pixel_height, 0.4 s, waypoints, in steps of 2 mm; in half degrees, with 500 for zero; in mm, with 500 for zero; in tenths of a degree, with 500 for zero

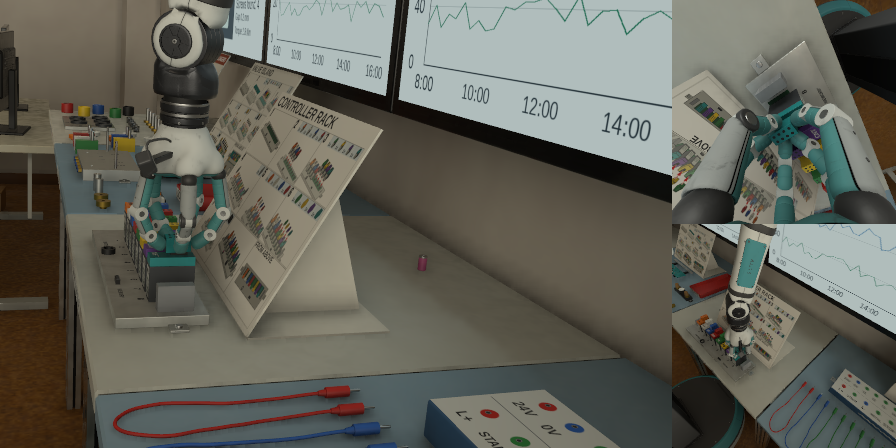R -178 283 1006, -1 100 6, -37 -6 93, 16, tips 0 -17 147, 24 -7 146, 8 14 145, -8 13 144, -23 -6 145. Base. Camera 1160, 2 24 97, 100 -9 0

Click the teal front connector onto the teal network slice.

R177233441500500500516t500491500i506497501m507507501r494507502l493496501 B500500500
